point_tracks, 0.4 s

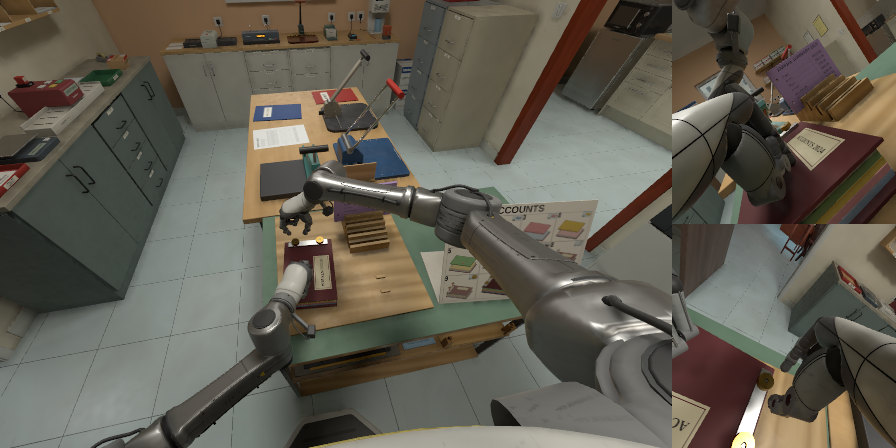R -125 25 820, 0 67 74, -100 2 -2, 20, tips 14 25 134, 16 77 135, 7 47 80, -11 43 71. L -79 154 765, 14 13 98, -20 98 -10, 0, tips 22 -48 87, 20 -44 132, 7 -47 80, -11 -43 71. Base. Head -10 48. Camera 1603, 0 -67 -74
0: (291.2, 203.7, 0.730)
1: (302.2, 230.8, 0.820)
2: (289.6, 231.0, 0.819)
3: (0.014, 0.025, 0.134)
4: (0.016, 0.077, 0.135)
5: (0.007, 0.047, 0.080)
6: (-0.011, 0.043, 0.071)
10: (296.9, 278.0, 0.647)
11: (307.9, 278.0, 0.764)
12: (309.3, 271.3, 0.766)
13: (0.022, -0.048, 0.087)
14: (0.020, -0.044, 0.132)
15: (0.007, -0.047, 0.080)
16: (-0.011, -0.043, 0.071)
base: (0.000, 0.000, 0.000)
head: (-0.174, 0.837)

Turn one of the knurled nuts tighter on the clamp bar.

0: (289.9, 211.6, 0.740)
1: (300.7, 237.5, 0.830)
2: (288.8, 237.7, 0.829)
3: (0.014, 0.026, 0.134)
4: (0.016, 0.076, 0.135)
10: (296.8, 279.0, 0.655)
11: (307.4, 279.2, 0.772)
12: (308.8, 272.6, 0.774)
13: (0.023, -0.047, 0.087)
14: (0.022, -0.038, 0.129)
head: (-0.176, 0.837)
